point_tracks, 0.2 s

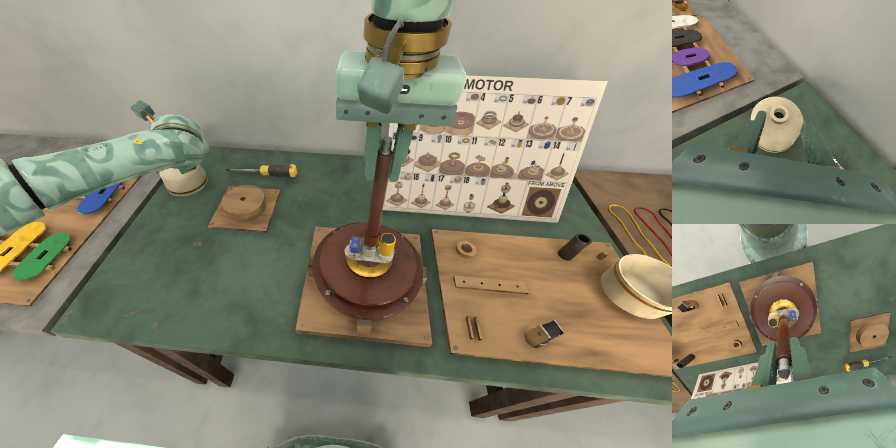R 57 -68 337, 0 64 77, -99 -9 7, 18. L -377 -161 650, -50 -10 86, 78 -48 40, 49. Base. Head 6 50. Camera 494, 0 -64 -77
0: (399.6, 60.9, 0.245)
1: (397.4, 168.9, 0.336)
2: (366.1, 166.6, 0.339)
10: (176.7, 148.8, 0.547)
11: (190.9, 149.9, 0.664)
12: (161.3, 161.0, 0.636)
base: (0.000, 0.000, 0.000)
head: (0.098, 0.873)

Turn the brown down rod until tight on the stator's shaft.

0: (400.8, 61.3, 0.245)
1: (389.0, 170.9, 0.334)
2: (374.5, 164.8, 0.341)
head: (0.100, 0.874)
